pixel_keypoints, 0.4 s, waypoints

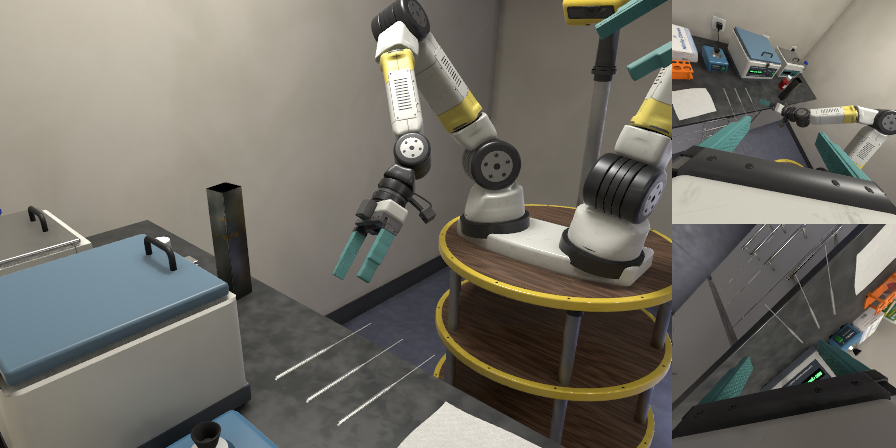R 31 91 982, -46 86 -23, 36 -5 -93, 110. L 415 -256 768, -78 45 43, -3 -72 69, 110. Camera 556, -3 -93 -37

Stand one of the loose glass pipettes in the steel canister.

R567517501513582490563616522
